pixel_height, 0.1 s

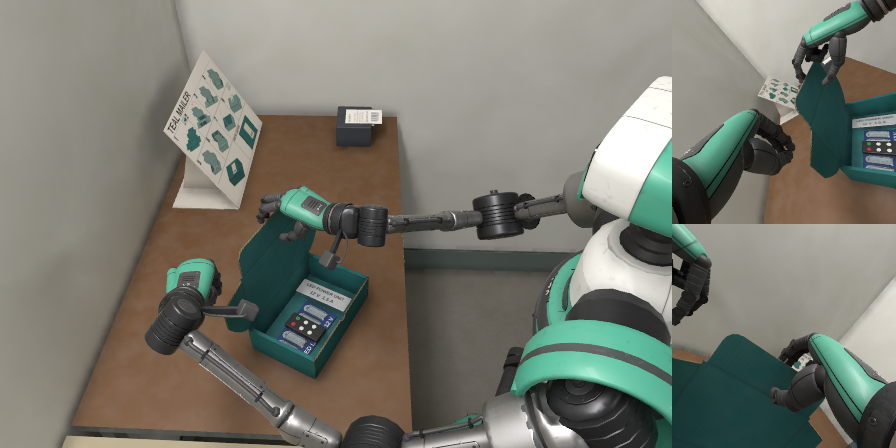R -135 747 743, -56 77 30, -67 -64 37, 40, tips 15 19 124, 24 74 125, 6 74 125, -10 40 66, -21 39 60. L -237 763 591, -2 93 36, 10 36 -93, 0, tips 15 -42 123, 24 -51 125, 6 -50 125, -10 -41 60, -21 -40 54. Base. Camera 1028, -1 71 71, 100 2 0

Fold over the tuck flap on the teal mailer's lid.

R274225281500500500497t500503500i500497500m500497500r500500500l500500500 L211292265t500498499i499502500m500501499r500500500l500500501 B500500500
